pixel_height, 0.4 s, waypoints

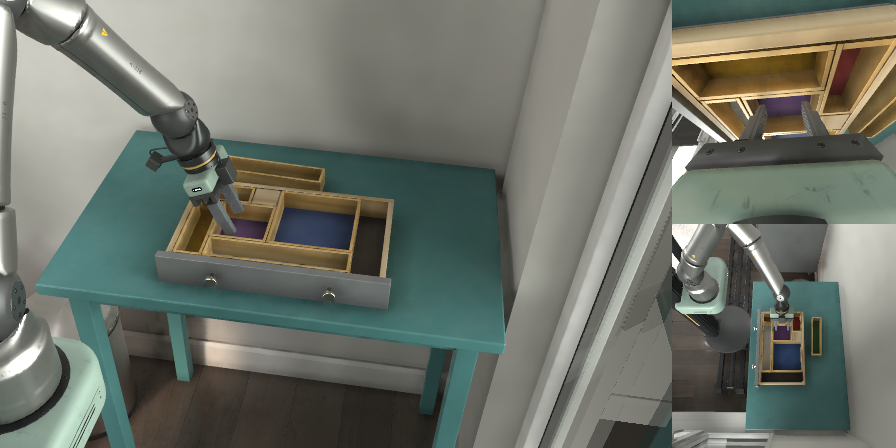R -155 828 1004, 38 92 -5, 13 0 99, 50. Camera 884, 2 64 77, 100 -4 0

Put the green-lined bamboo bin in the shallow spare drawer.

R239185100502501511460
